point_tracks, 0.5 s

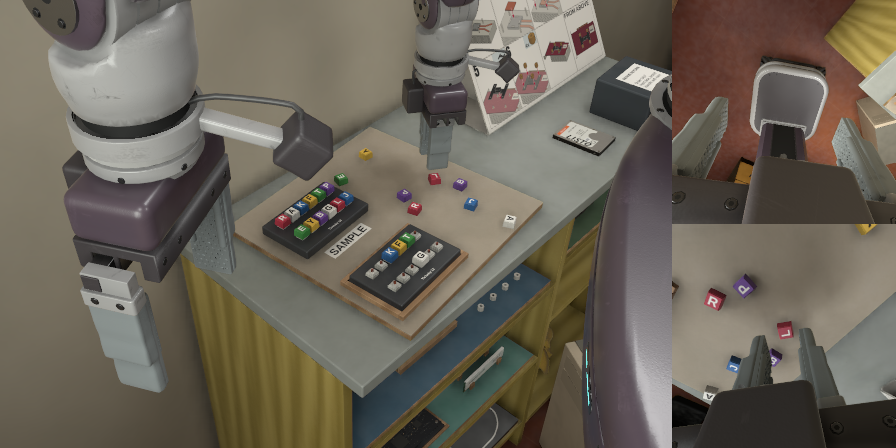R 137 -100 1072, 2 77 64, -18 -63 76, 27. L -100 54 490, 2 76 65, 30 -62 72, 94. Camera 686, -2 -76 -65
0: (438.8, 75.8, 0.995)
1: (437.4, 161.4, 1.055)
2: (428.2, 142.6, 1.090)
10: (145.5, 152.9, 0.412)
11: (215.6, 248.8, 0.531)
12: (136.3, 374.8, 0.449)

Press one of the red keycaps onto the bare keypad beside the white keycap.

0: (436.3, 85.7, 1.005)
1: (435.3, 169.9, 1.064)
2: (426.3, 150.9, 1.100)
10: (145.3, 153.4, 0.412)
11: (215.5, 249.1, 0.531)
12: (136.4, 375.2, 0.449)
